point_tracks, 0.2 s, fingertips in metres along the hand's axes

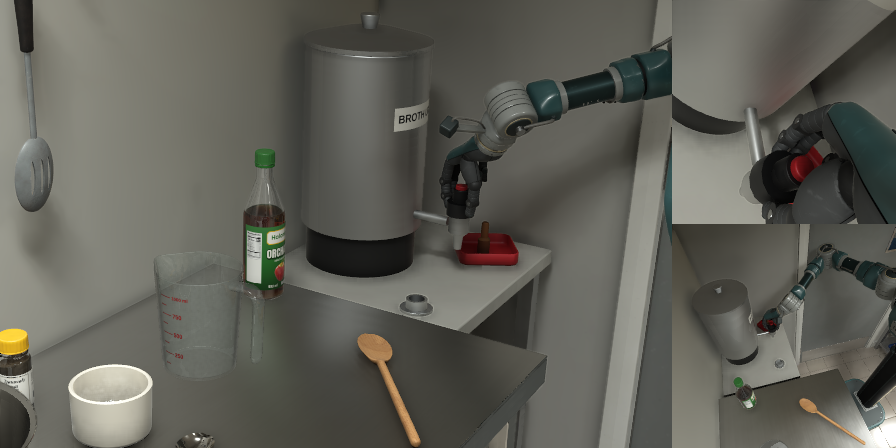R 217 -33 1943, -4 94 34, -39 -33 86, 38, tips 12 21 124, 25 74 125, 7 74 125, -10 40 63, -21 40 56. Base. Camera 776, 3 -94 -35
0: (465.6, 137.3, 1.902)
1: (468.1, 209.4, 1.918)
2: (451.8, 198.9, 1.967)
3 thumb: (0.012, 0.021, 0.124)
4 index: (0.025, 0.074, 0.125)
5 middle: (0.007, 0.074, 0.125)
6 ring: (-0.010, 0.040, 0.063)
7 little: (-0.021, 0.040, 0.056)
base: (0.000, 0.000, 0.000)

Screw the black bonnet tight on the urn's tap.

0: (465.4, 137.2, 1.902)
1: (464.0, 207.9, 1.924)
2: (455.5, 199.9, 1.963)
3 thumb: (0.020, 0.057, 0.112)
4 index: (0.022, 0.053, 0.121)
5 middle: (0.005, 0.056, 0.119)
6 ring: (-0.010, 0.040, 0.061)
7 little: (-0.020, 0.040, 0.055)
